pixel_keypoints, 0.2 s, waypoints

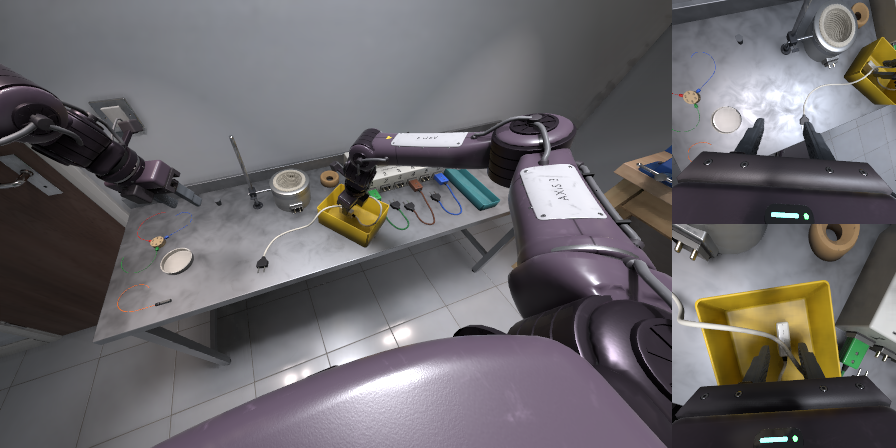R 48 -60 778, -8 37 92, 63 -70 34, 40. L -355 -52 521, 18 36 91, 98 -5 -18, 56. Camera 1453, 0 -62 -78

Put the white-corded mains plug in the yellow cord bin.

R518436469507474473518456474 L296421500
